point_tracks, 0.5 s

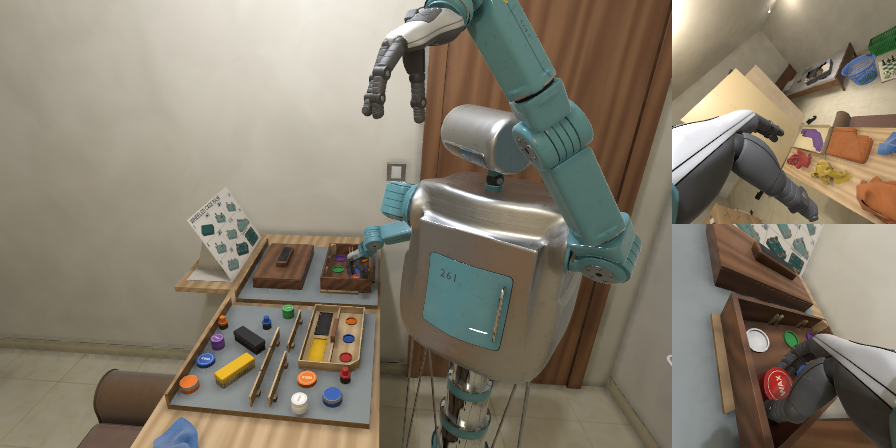R 80 203 1556, 9 92 37, -51 -28 81, 47, tips 16 15 124, 24 77 126, 6 77 126. L 83 -152 548, -12 96 25, 65 -11 75, 96, tips 15 12 123, 21 -106 124, 4 -106 125. Base. Camera 847, -1 -92 -39
0: (353.8, 247.7, 1.512)
1: (360.9, 279.5, 1.529)
2: (351.2, 272.8, 1.584)
3: (0.016, 0.015, 0.124)
4: (0.024, 0.077, 0.126)
5: (0.006, 0.077, 0.126)
10: (411.8, 12.9, 0.518)
11: (418.4, 114.0, 0.591)
12: (371.4, 105.7, 0.505)
13: (0.015, 0.012, 0.123)
14: (0.021, -0.106, 0.124)
15: (0.004, -0.106, 0.125)
base: (0.000, 0.000, 0.000)

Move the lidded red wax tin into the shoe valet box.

0: (357.5, 248.7, 1.510)
1: (361.1, 279.9, 1.536)
2: (353.4, 274.1, 1.577)
3: (0.017, 0.035, 0.120)
4: (0.023, 0.068, 0.124)
5: (0.006, 0.068, 0.124)
10: (412.5, 12.9, 0.517)
11: (419.0, 114.1, 0.591)
12: (372.2, 105.8, 0.504)
